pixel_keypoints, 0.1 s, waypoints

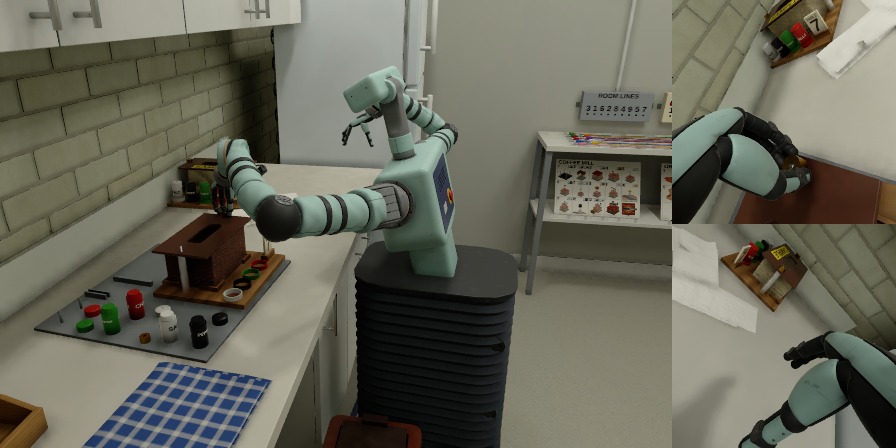R 78 -288 1876, 1 93 38, -95 -10 28, 81, tips 13 -10 103, 18 89 104, 3 90 105. L -297 -32 1396, 0 93 38, 65 29 -71, 15, tips 19 -25 104, 20 -54 105, 4 -52 104. Base. Camera 640, -1 -93 -38

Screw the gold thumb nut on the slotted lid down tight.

R521329501534380501507378500t500500500 L386416501394483499385477503t500503500i500497500m500496500 B500500500
